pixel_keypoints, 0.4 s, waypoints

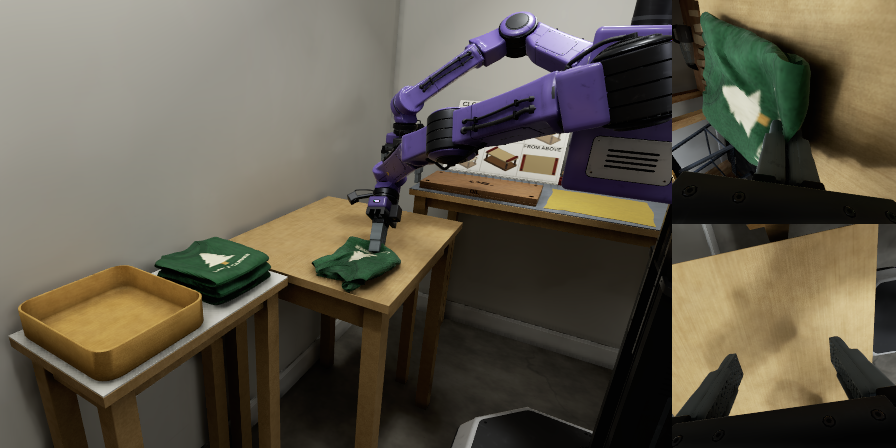R 194 -144 1234, -3 94 34, 87 20 -46, 94. L 99 61 1025, -20 93 -32, 43 37 82, 7. Base. Camera 1149, 4 -94 -34

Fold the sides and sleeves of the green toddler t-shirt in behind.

R567366500 L547468499543539510536529490 B500500500
